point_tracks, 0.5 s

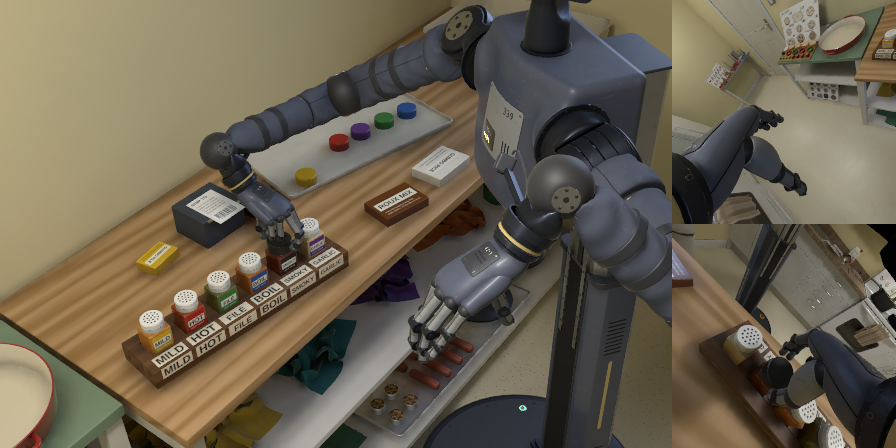R -116 28 1812, 6 79 61, 89 23 -40, 58, tips 15 10 125, 24 83 126, 6 83 126, -10 40 66, -22 39 60. L 155 128 1088, 6 79 61, 96 -22 18, 96, tips 15 12 123, 21 -106 124, 4 -106 125, -13 -107 122, -28 -104 102. Base. Camera 1238, -6 -79 -61
0: (272.0, 189.0, 1.739)
1: (262.0, 232.4, 1.827)
2: (294.8, 241.5, 1.796)
3: (0.015, 0.010, 0.125)
4: (0.024, 0.083, 0.126)
5: (0.006, 0.083, 0.126)
6: (-0.010, 0.040, 0.066)
7: (-0.022, 0.039, 0.060)
10: (463.8, 252.3, 1.015)
11: (505.2, 316.5, 1.098)
12: (416.8, 339.2, 1.077)
13: (0.015, 0.012, 0.123)
14: (0.021, -0.106, 0.124)
15: (0.004, -0.106, 0.125)
16: (-0.013, -0.107, 0.122)
17: (-0.028, -0.104, 0.102)
base: (0.000, 0.000, 0.000)

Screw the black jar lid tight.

0: (271.9, 190.3, 1.741)
1: (264.9, 234.4, 1.827)
2: (291.7, 241.9, 1.801)
3: (0.015, 0.013, 0.125)
4: (0.024, 0.072, 0.126)
5: (0.006, 0.072, 0.126)
7: (-0.021, 0.039, 0.060)
10: (463.8, 252.8, 1.014)
11: (505.1, 317.0, 1.098)
12: (416.7, 339.7, 1.077)
